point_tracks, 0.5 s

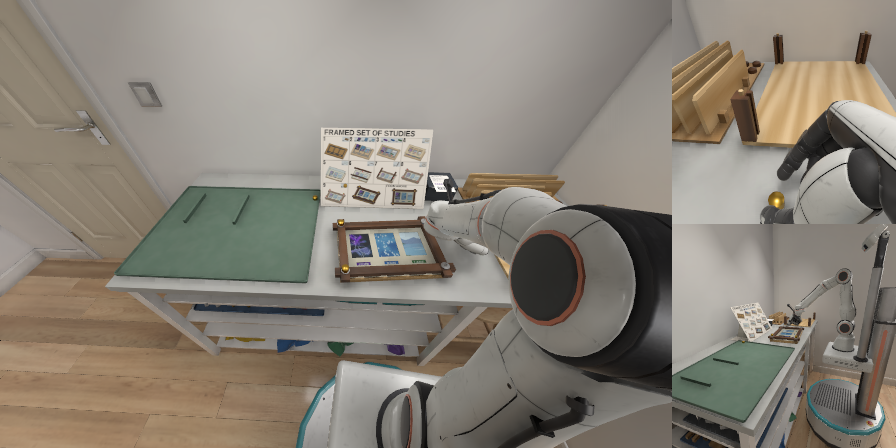R 433 25 778, 13 14 98, 98 14 -15, 20, tips 22 37 176, 22 94 178, 9 63 103, -14 58 92, -31 56 83. Base. Camera 609, 0 -71 -71
0: (476.6, 225.7, 0.660)
1: (453.5, 229.4, 0.781)
2: (465.7, 231.1, 0.775)
3: (0.022, 0.037, 0.176)
4: (0.022, 0.094, 0.178)
5: (0.009, 0.063, 0.103)
6: (-0.014, 0.058, 0.092)
7: (-0.031, 0.056, 0.083)
base: (0.000, 0.000, 0.000)

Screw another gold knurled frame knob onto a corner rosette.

0: (481.8, 205.3, 0.654)
1: (456.8, 224.9, 0.759)
2: (468.0, 224.6, 0.759)
3: (0.021, 0.039, 0.176)
4: (0.021, 0.094, 0.178)
5: (0.009, 0.062, 0.105)
7: (-0.030, 0.056, 0.084)
